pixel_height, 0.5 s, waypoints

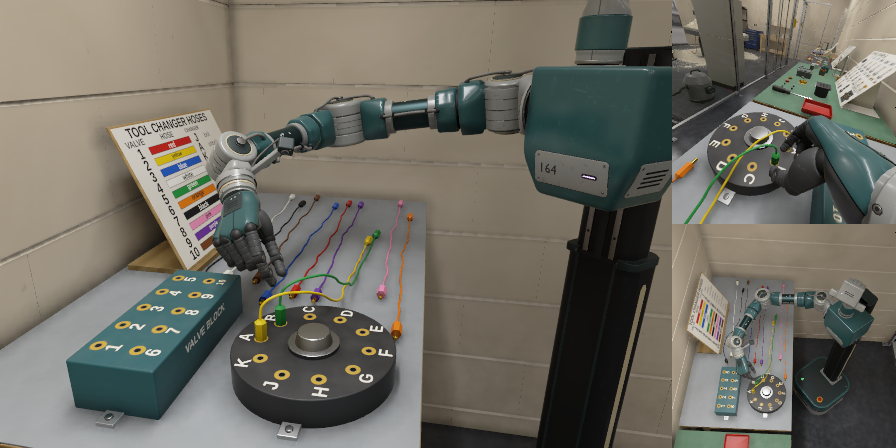R -91 298 645, 46 87 -21, -15 -15 -98, 15, tips 19 27 124, 15 70 125, 7 44 67, -10 42 59, -22 41 53. Base. Camera 404, 0 32 95, 100 -1 0

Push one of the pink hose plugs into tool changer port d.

R290252127504469530502t497497501i500501500m499499507r500499506l501498505 B500500500
